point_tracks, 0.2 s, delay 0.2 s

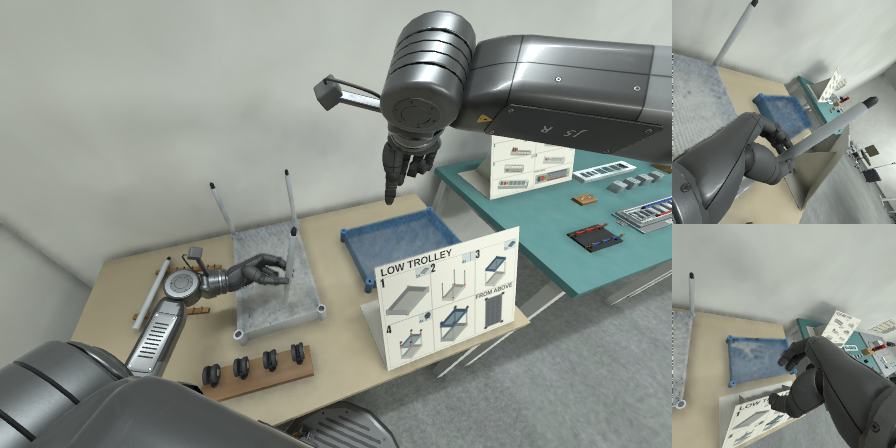R 101 -66 426, 0 71 71, 33 -67 67, 44, tips 15 17 124, 24 77 125, 6 76 125, -10 40 66, -21 39 60. L -124 129 598, 96 28 -7, -21 53 -82, 12, tips 15 -34 124, 24 -61 125, 6 -60 125, -10 -42 56, -22 -42 51. Base. Head 19 45. Camera 725, 0 -70 -71
0: (405.8, 116.9, 0.342)
1: (388.7, 196.7, 0.405)
2: (394.9, 176.1, 0.448)
3: (0.015, 0.017, 0.124)
4: (0.024, 0.077, 0.125)
5: (0.006, 0.076, 0.125)
6: (-0.010, 0.040, 0.066)
7: (-0.021, 0.039, 0.060)
10: (239.8, 261.2, 0.606)
11: (282.4, 279.8, 0.585)
12: (287.3, 270.7, 0.611)
13: (0.015, -0.034, 0.124)
14: (0.024, -0.061, 0.125)
15: (0.006, -0.060, 0.125)
16: (-0.010, -0.042, 0.056)
17: (-0.022, -0.042, 0.051)
base: (0.000, 0.000, 0.000)
head: (0.334, 0.781)

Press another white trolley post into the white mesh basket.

0: (406.1, 116.9, 0.343)
1: (388.9, 196.6, 0.406)
2: (395.0, 176.1, 0.449)
4: (0.024, 0.076, 0.125)
6: (-0.010, 0.041, 0.066)
7: (-0.021, 0.039, 0.059)
10: (275.8, 266.1, 0.647)
11: (312.7, 286.9, 0.604)
12: (316.7, 280.6, 0.616)
13: (0.017, -0.050, 0.118)
14: (0.022, -0.054, 0.123)
15: (0.005, -0.052, 0.121)
16: (-0.011, -0.042, 0.057)
